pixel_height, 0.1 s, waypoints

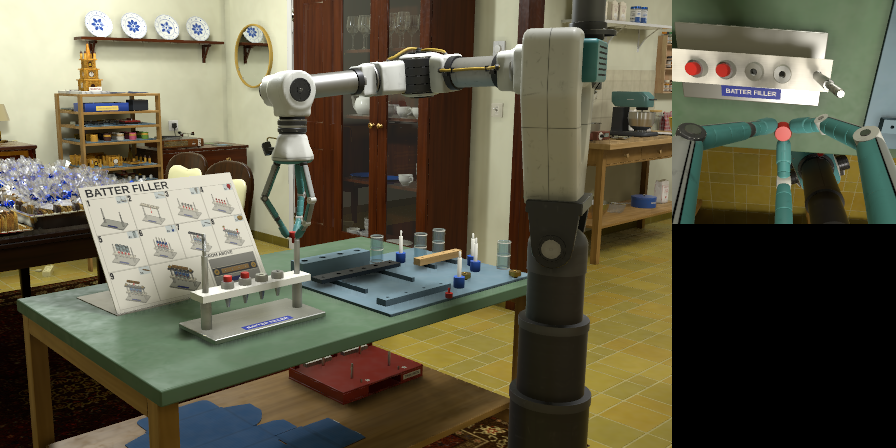R -88 313 1534, 0 100 -3, 97 0 25, 13, tips 0 -14 199, 11 6 199, -11 6 199. Base. Camera 507, 0 19 98, 100 0 0

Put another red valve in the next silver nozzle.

R270235190504500500487t500504499i492496497m506496498 B500500500
